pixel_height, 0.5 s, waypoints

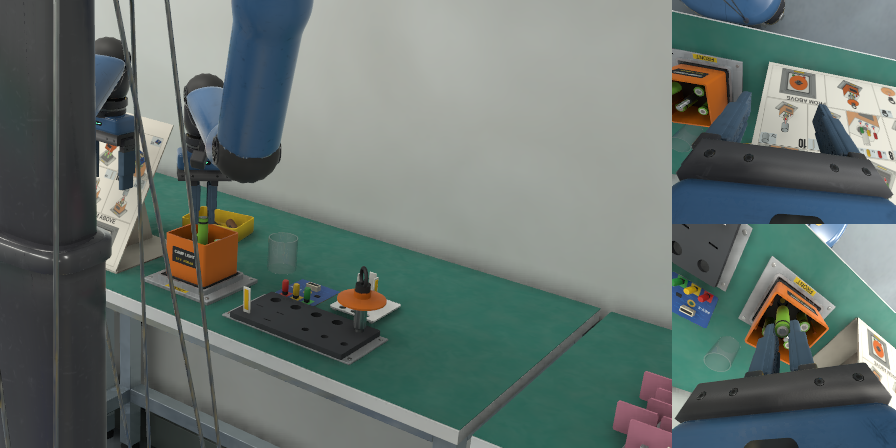R -197 623 1717, 0 100 0, -98 0 -19, 17. L -382 585 1786, 0 100 0, -82 0 57, 79. Base. Camera 765, 2 34 94, 100 -7 0

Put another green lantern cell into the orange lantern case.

R203233106500500500491 L108176180500499500500 B500500500
